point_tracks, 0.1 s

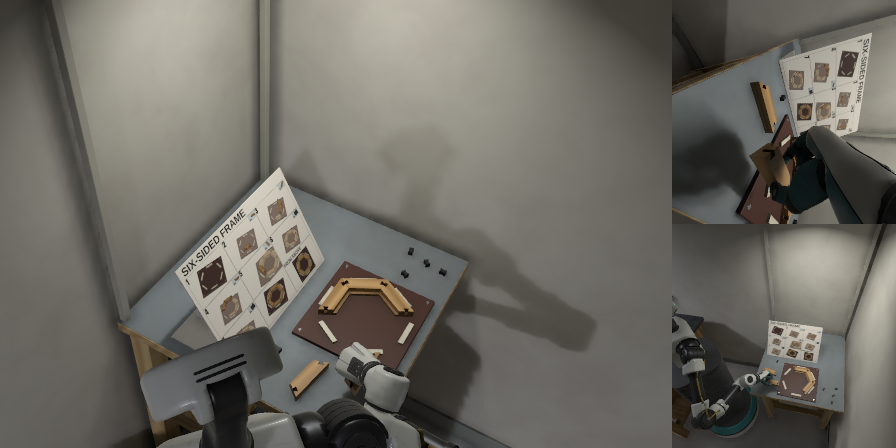R 58 328 1547, 28 17 95, -87 -37 32, 15, tips 15 25 124, 15 68 125, 6 43 66, -10 41 58, -21 40 53. Base. Camera 1390, 7 -71 -70
0: (346.6, 369.1, 1.434)
1: (367.3, 371.0, 1.541)
2: (353.6, 364.1, 1.553)
3: (0.015, 0.025, 0.124)
4: (0.015, 0.068, 0.125)
5: (0.006, 0.043, 0.066)
6: (-0.010, 0.041, 0.058)
7: (-0.021, 0.040, 0.053)
base: (0.000, 0.000, 0.000)

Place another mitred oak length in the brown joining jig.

0: (356.3, 346.9, 1.466)
1: (372.9, 348.3, 1.577)
2: (365.0, 344.6, 1.583)
3: (0.016, 0.039, 0.120)
4: (0.017, 0.054, 0.121)
5: (0.006, 0.044, 0.063)
6: (-0.010, 0.042, 0.057)
7: (-0.021, 0.040, 0.052)
base: (0.000, 0.000, -0.001)
